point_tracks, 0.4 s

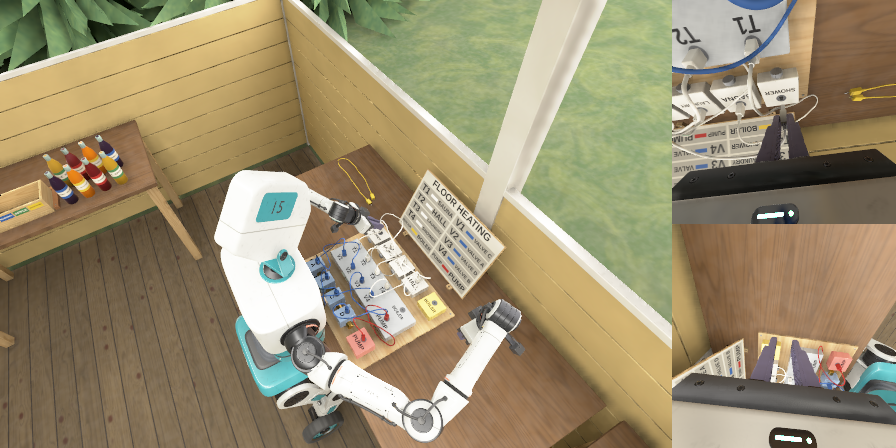R 386 320 1149, -3 40 91, -88 42 -21, 27. L 173 3 1577, 63 18 75, -47 -69 56, 12. Base. Camera 1383, -8 -59 -80
0: (480.6, 324.5, 1.039)
1: (472.0, 327.4, 1.154)
2: (459.2, 335.0, 1.144)
10: (360.5, 218.2, 1.486)
11: (375.7, 221.1, 1.585)
12: (379.8, 226.5, 1.568)
base: (0.000, 0.000, 0.000)

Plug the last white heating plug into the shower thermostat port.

0: (480.7, 324.5, 1.039)
1: (472.0, 327.3, 1.154)
2: (459.3, 335.0, 1.144)
10: (360.5, 219.1, 1.490)
11: (376.4, 223.0, 1.586)
12: (379.0, 226.4, 1.574)
